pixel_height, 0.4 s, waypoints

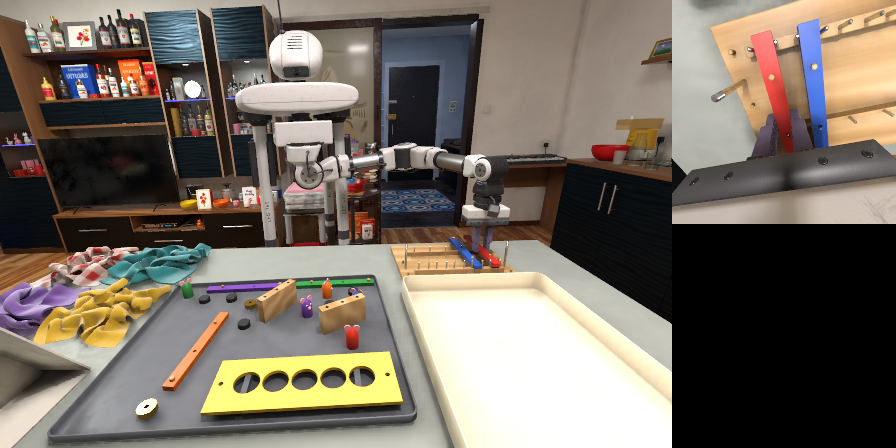R 400 361 797, 0 100 0, -100 0 2, 19. Base. Camera 411, -1 33 95, 100 4 0

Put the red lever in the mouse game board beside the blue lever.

R479249041500500500481 B500500500
